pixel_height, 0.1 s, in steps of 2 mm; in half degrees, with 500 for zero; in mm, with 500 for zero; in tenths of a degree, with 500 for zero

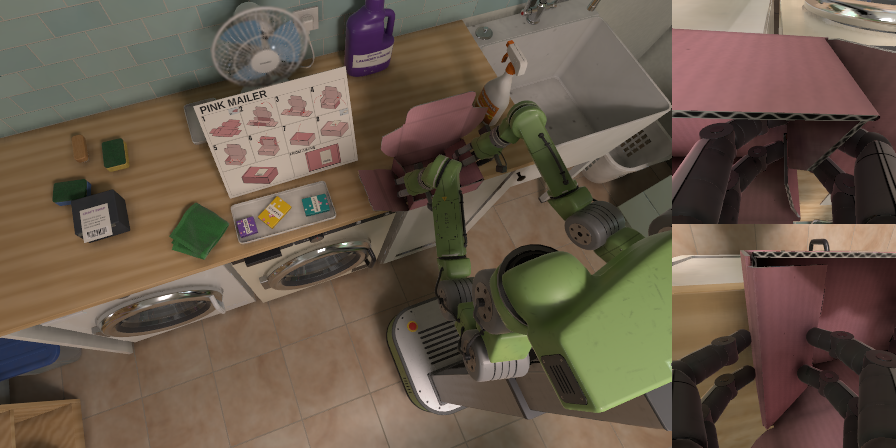R 418 1065 625, -31 95 6, -90 -27 -35, 45, tips 18 -34 146, 18 27 145, -18 20 144, -18 -35 146. L 245 1100 562, -17 93 34, -93 -4 -35, 0, tips 18 14 143, 18 -1 143, -18 -4 145, -18 11 146. Base. Camera 2021, 2 93 36, 100 -2 0

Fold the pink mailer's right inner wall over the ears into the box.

R462162476504501491484t500509499i500489498m500491499r500513499 L406186454500500499500t500498501i500504499m499507497r500491496 B500500500
